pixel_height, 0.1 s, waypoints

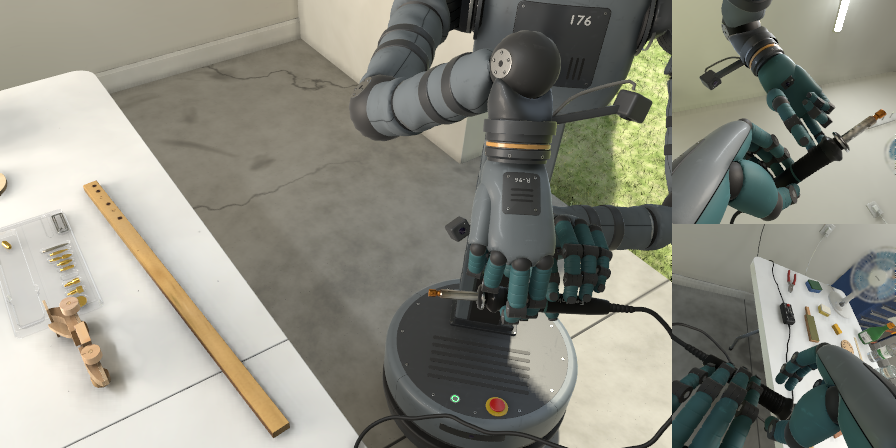R 180 518 479, 1 100 8, -8 8 -99, 39, tips 15 20 124, 23 74 126, 7 74 126, -10 40 66, -22 39 59. L 226 535 481, -9 10 -99, 2 100 9, 15, tips 15 -30 124, 21 -61 126, 4 -60 125, -12 -59 122, -28 -57 109. Camera 771, 0 67 74, 100 0 0

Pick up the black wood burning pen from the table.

R519266287500501499499t500500500i500500500m500500500r500500500l501500500 L555297237500499501485t501480493i499511497m500505498r501504498l500500500
